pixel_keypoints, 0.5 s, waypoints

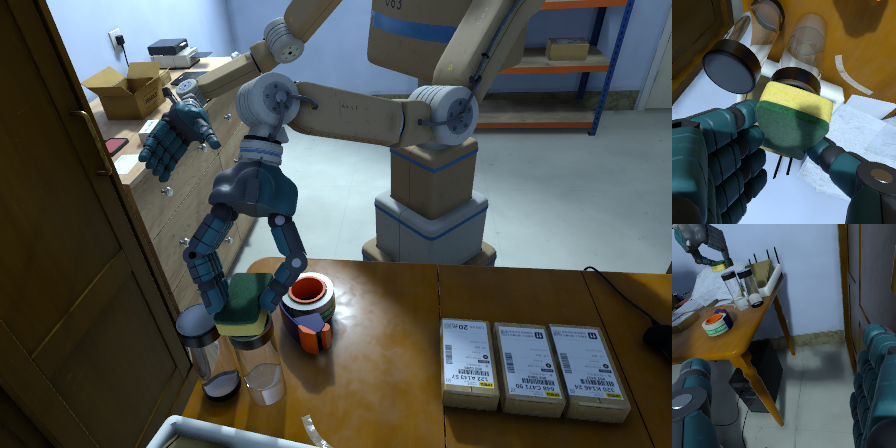R -411 -190 1213, 12 77 -62, -93 30 19, 156, tips 0 -96 181, 43 93 184, 14 93 184, -14 93 184, -43 93 184. L -129 94 626, -12 99 1, 99 12 11, 43, tips 0 37 180, 43 -32 184, 14 -32 184, -14 -32 184, -43 -32 184. Camera 688, -7 -80 -59

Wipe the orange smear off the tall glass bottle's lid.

R352352500377378500321410500 L420492523425619520392614524t500497499i500501500m500501500r500501500l500501500
